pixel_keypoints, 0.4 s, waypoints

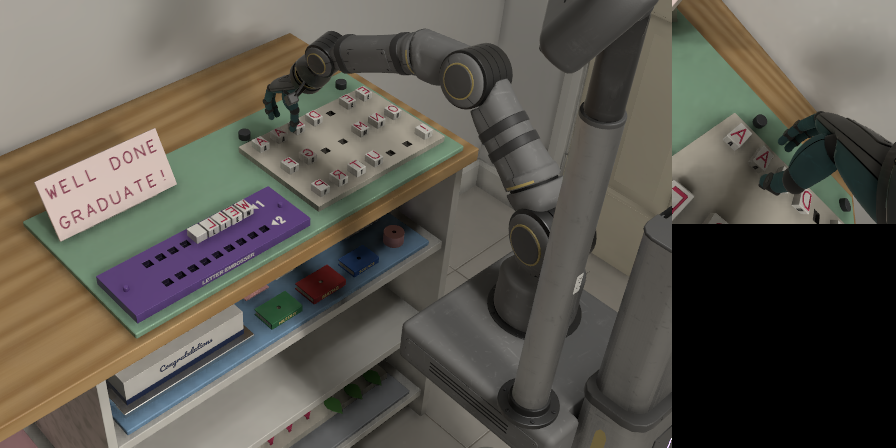R -101 -197 1853, -3 75 66, -69 -49 53, 43, tips 13 11 105, 18 67 105, 3 67 105. Base. Camera 1146, 3 -75 -66

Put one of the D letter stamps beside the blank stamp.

R460257517471348516448325517t500500500i500501500m500500500 B500500500
